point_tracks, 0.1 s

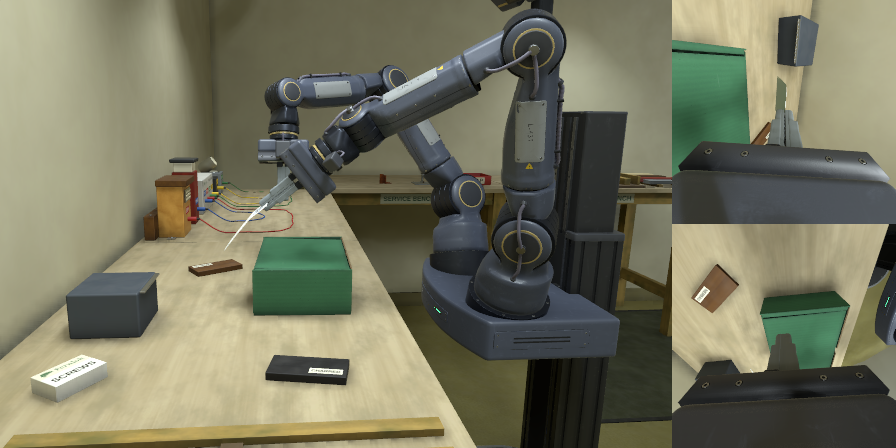R -115 -64 1155, 1 100 -5, 100 0 6, 0. L -128 -40 973, -79 61 7, -61 -77 -19, 0. Base. Camera 351, 1 -98 -20
0: (282.8, 140.5, 1.161)
1: (278.3, 194.3, 1.155)
2: (287.4, 194.3, 1.156)
10: (317.2, 162.0, 0.965)
11: (263.1, 197.6, 0.971)
12: (269.9, 206.0, 0.975)
base: (0.000, 0.000, 0.000)

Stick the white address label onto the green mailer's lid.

0: (282.8, 140.5, 1.161)
1: (278.2, 194.3, 1.155)
2: (287.4, 194.3, 1.156)
10: (341.1, 164.4, 0.991)
11: (287.4, 197.5, 0.998)
12: (293.8, 205.9, 1.002)
